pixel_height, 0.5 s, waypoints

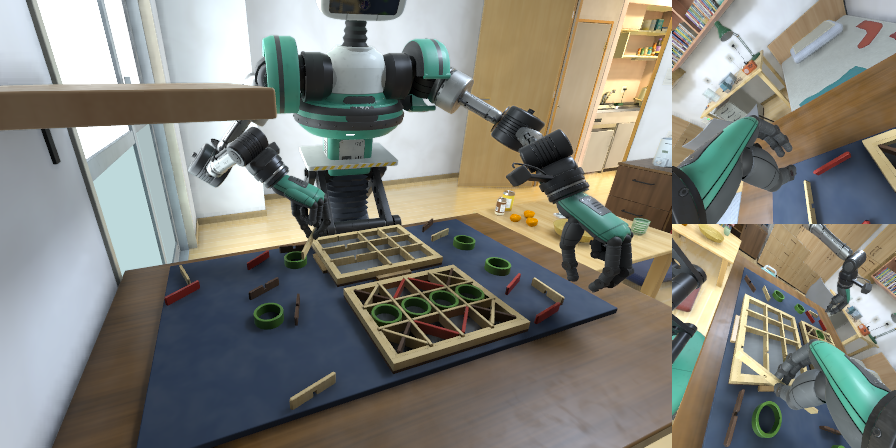R -52 305 655, 8 100 -1, 99 -8 -10, 0, tips 15 39 124, 23 54 125, 7 53 125, -10 42 56, -22 41 52. L 408 301 462, 4 100 -8, -51 8 86, 19, tips 15 -30 124, 23 -63 125, 6 -64 125, -10 -40 66, -21 -39 59. Base. Camera 384, 0 40 92, 100 1 0

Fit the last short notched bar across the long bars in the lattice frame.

R340232076501458499501t502518493i498491496m499490495r500500500l501499501 L585277083500500500501t500500500i501499500m500500500r500500500l500500500 B500500500
